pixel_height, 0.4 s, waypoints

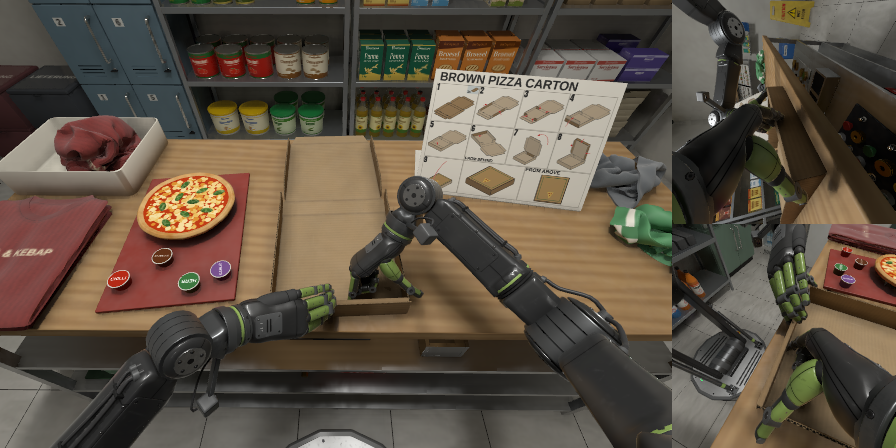R 79 552 282, 18 87 -45, -98 16 -8, 91, tips 18 -34 112, 11 100 125, 7 43 75, -10 40 66, -21 39 60. L -70 533 267, 14 67 73, -99 8 11, 96, tips 14 22 118, 24 -107 124, 1 -107 126, -12 -107 122, -28 -105 102. Base. Head 0 49. Camera 577, 0 75 66, 100 0 0

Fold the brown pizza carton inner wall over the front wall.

R376304022499498500501t499500500i504503500m500500500r500500500l500500501 L297303037500497503500t499506497i499504501m501500500r500500500l499500500 B500500500 E501499
